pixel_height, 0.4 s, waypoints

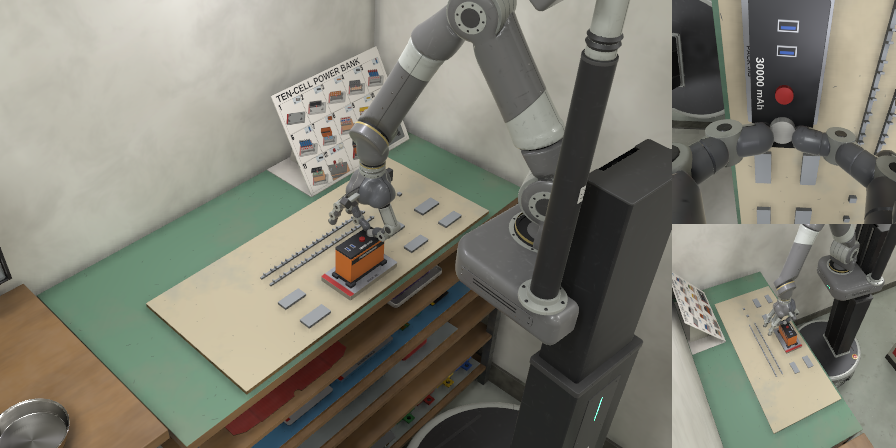R 79 1155 1385, 1 100 -1, -70 1 71, 14, tips 0 -21 158, 30 100 173, 0 17 160, -30 100 174. Base. Camera 1278, 0 63 77, 100 0 0

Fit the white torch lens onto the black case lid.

R370233115500500500486t500509495i500497501m500487494r500497501 B501500500
